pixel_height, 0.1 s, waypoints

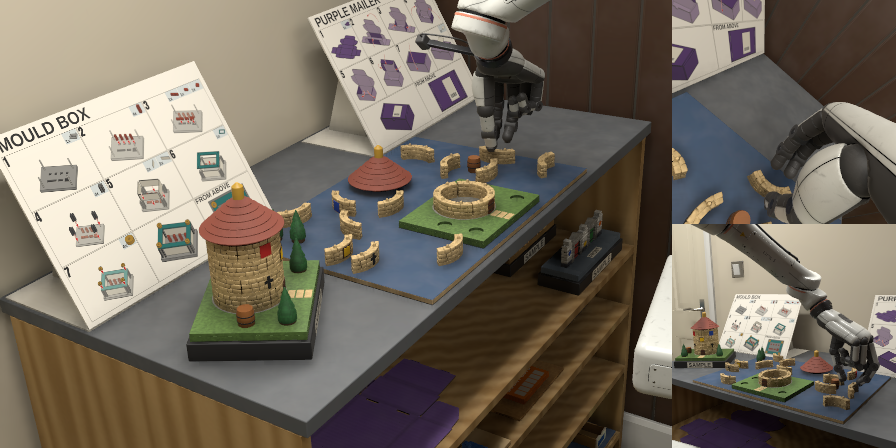R 258 646 1700, 0 100 0, 48 0 88, 30, tips 22 41 177, 34 92 178, 9 92 178, -14 58 94, -30 55 85. Base. Camera 708, -3 43 90, 100 6 0

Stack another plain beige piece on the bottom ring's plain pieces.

R495137058500500500498t500502500i499497500m500498500l500500500 B500500500
